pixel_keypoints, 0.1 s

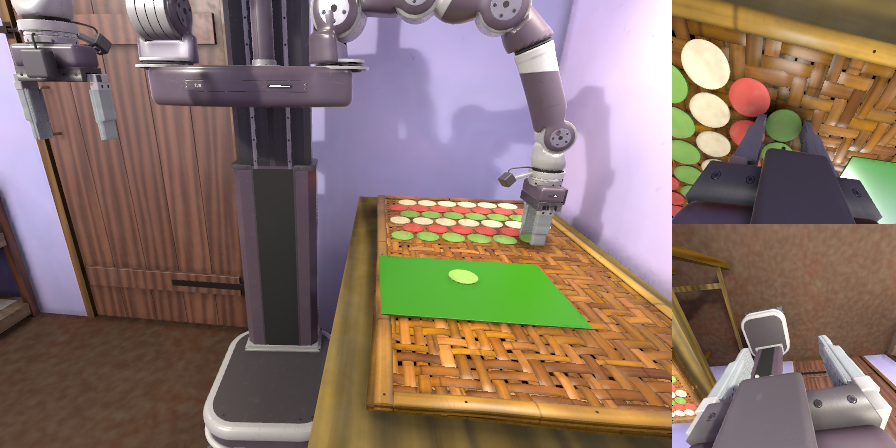R -412 -147 570, -1 93 37, -100 -1 1, 94. L 451 25 828, -1 93 37, -9 36 -93, 50. Base. Camera 377, 1 -93 -37

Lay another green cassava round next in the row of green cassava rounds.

R219235500276361500205360500 L705439500701525496687505503 B500500500
